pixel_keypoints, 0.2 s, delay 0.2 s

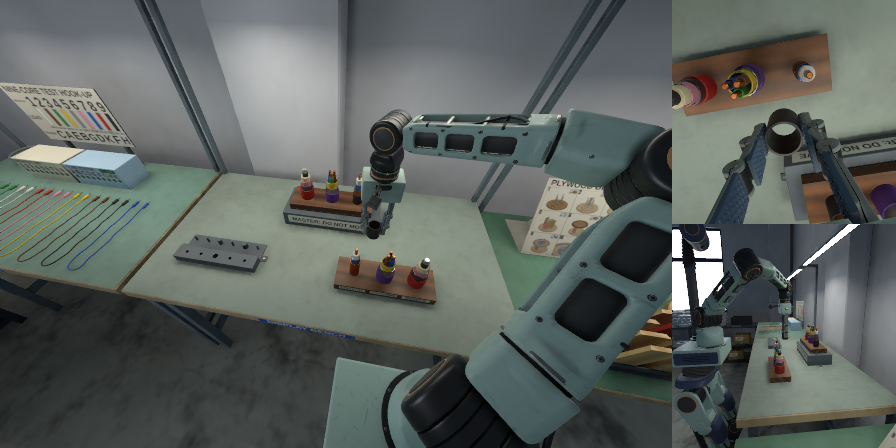R 110 8 643, 1 66 75, -100 -6 7, 38. Base. Head 10 48. Camera 1553, 0 -67 -74

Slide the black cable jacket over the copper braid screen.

R525466433530516442512514441 B500500500 E501500
